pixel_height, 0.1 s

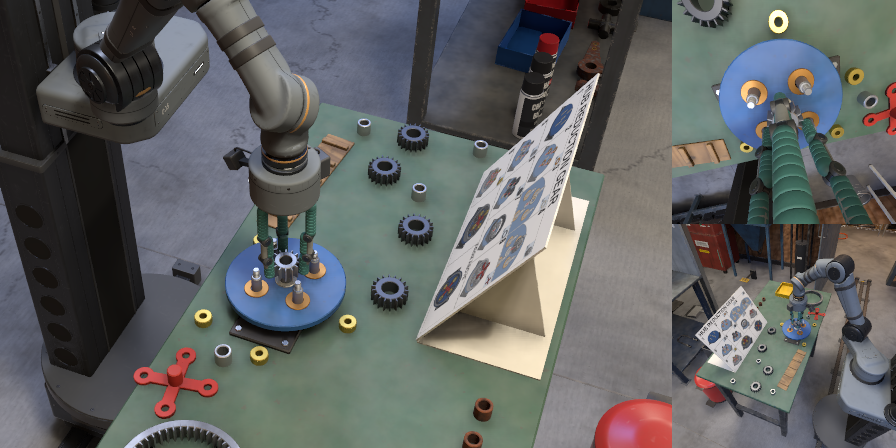R -42 1051 1004, 0 100 0, 17 0 -99, 44. Base. Camera 1135, 2 70 72, 100 -3 0

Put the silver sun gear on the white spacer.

R284265072500500500492 B500500500
